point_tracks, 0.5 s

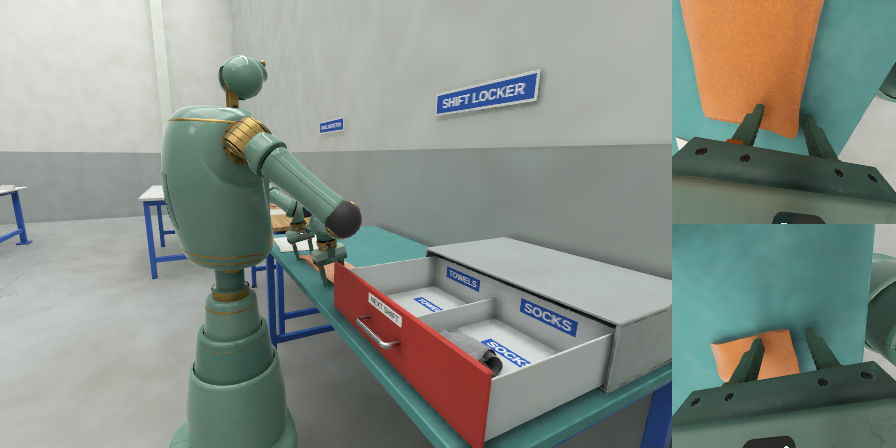R -5 195 1127, 18 94 28, -90 27 -34, 58. L -135 136 1402, 18 95 27, -90 27 -34, 55. Base. Camera 1265, 1 -98 -21
0: (327.0, 247.2, 1.093)
1: (343.4, 275.2, 1.140)
2: (323.3, 282.7, 1.113)
10: (298.0, 228.3, 1.369)
11: (295.8, 257.0, 1.389)
12: (311.8, 251.8, 1.414)
base: (0.000, 0.000, 0.000)

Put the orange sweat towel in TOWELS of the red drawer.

0: (324.9, 241.7, 1.086)
1: (341.8, 270.1, 1.133)
2: (320.9, 277.6, 1.106)
10: (296.3, 223.7, 1.363)
11: (293.9, 252.6, 1.383)
12: (310.4, 247.4, 1.409)
